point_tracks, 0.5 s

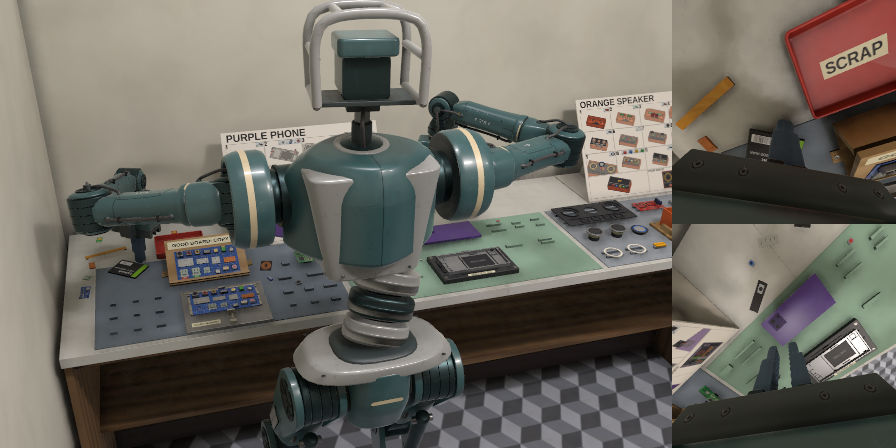R 259 -104 1847, -1 87 48, 97 13 -20, 15. L -489 82 1802, -1 88 47, 94 17 -30, 0. Base. Camera 953, 1 -88 -48
0: (440.0, 138.7, 1.789)
1: (429.2, 181.5, 1.851)
2: (442.8, 183.1, 1.844)
10: (133.4, 213.1, 1.746)
11: (142.7, 256.5, 1.799)
12: (135.8, 255.0, 1.805)
base: (0.000, 0.000, 0.000)

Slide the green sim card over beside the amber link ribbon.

10: (130.5, 215.3, 1.736)
11: (140.0, 258.9, 1.789)
12: (133.0, 257.4, 1.795)
